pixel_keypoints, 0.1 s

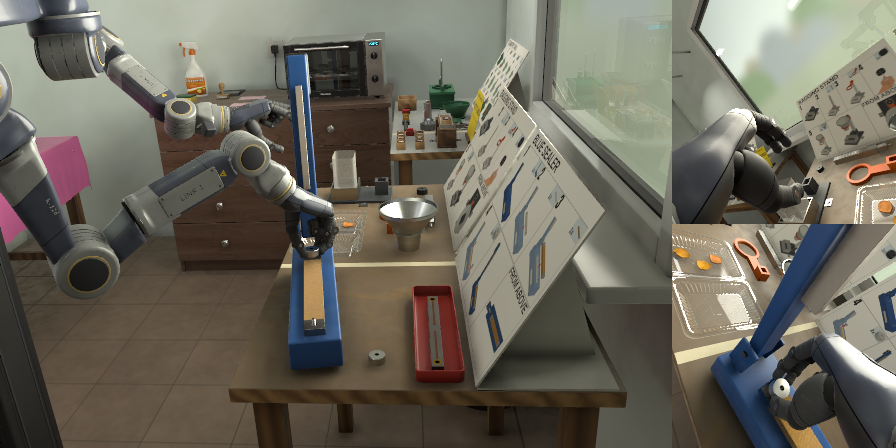R -46 45 1160, 6 93 37, 86 -24 46, 18, tips 13 30 124, 24 63 126, 6 64 125, -10 40 59, -21 40 53. L -110 -197 1408, 72 54 44, -63 77 8, 47, tips 15 -16 124, 23 -77 126, 6 -78 126, -10 -40 66, -22 -39 59. Base. Camera 554, -7 -93 -37

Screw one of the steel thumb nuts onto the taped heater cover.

R470442500468534507481533493t502511497i499494498m500496499r500501498l500500499 L409319500443384500459354500i500500500m500501499r500500500l501500500 B500500500
